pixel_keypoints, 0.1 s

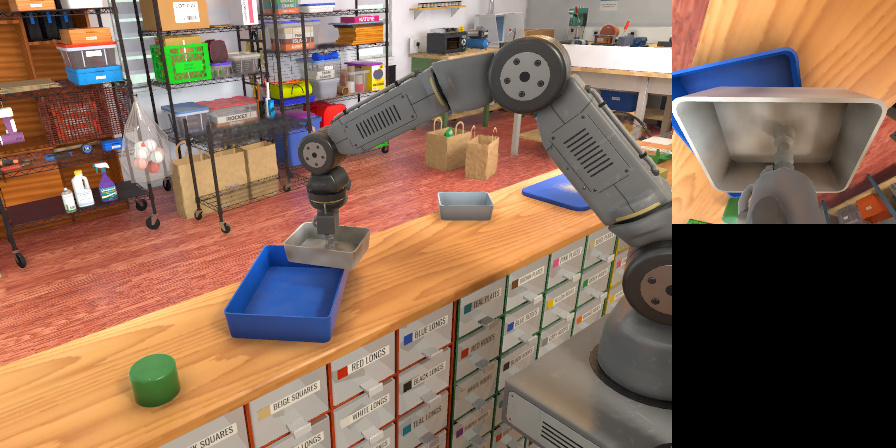R -11 53 973, 5 92 39, 99 0 -11, 0. Camera 510, -4 -92 -39

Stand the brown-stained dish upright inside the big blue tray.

R468462475467553475479552477
